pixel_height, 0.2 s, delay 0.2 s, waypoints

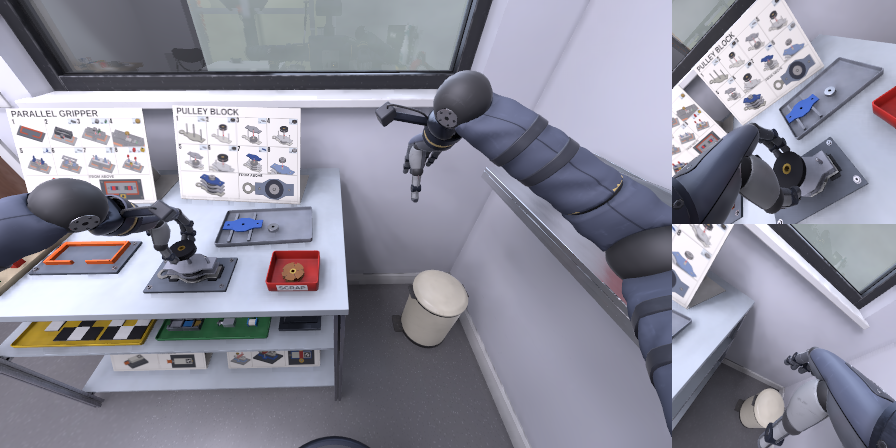R 172 288 470, 0 100 0, 11 0 99, 96, tips 15 -12 123, 21 106 124, 4 106 125, -13 107 122, -28 104 102. L -343 390 362, 0 100 0, 2 0 -100, 47, tips 15 -14 124, 24 -76 125, 7 -76 125, -10 -42 56, -22 -41 51. Base. Camera 491, 0 66 75, 100 0 0

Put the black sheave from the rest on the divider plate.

R411181203500500500500 L180247099500500500486t501485498i499508499m500507498r501500500l500500500 B500500500
